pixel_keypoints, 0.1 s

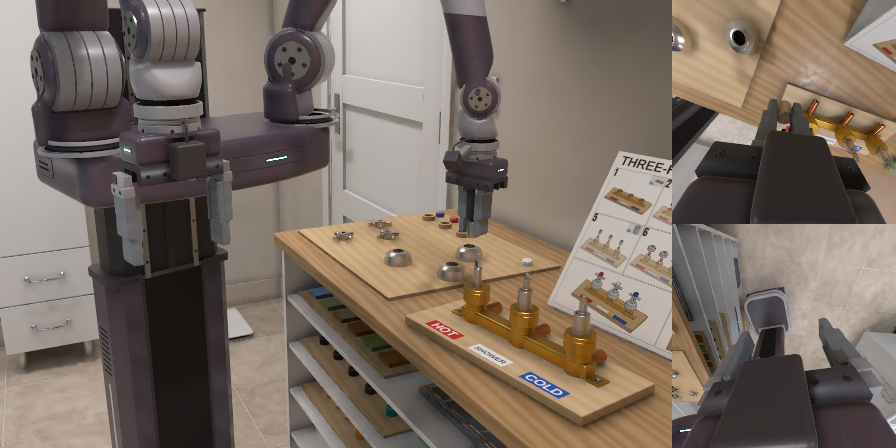R -173 19 744, 0 96 29, -77 19 -61, 94. L 239 3 1182, 1 95 30, 66 22 -72, 21. Base. Camera 491, -1 -96 -29

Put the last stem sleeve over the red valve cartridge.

R335363500388510500294541500 L643403454643510460635505450 B500500500
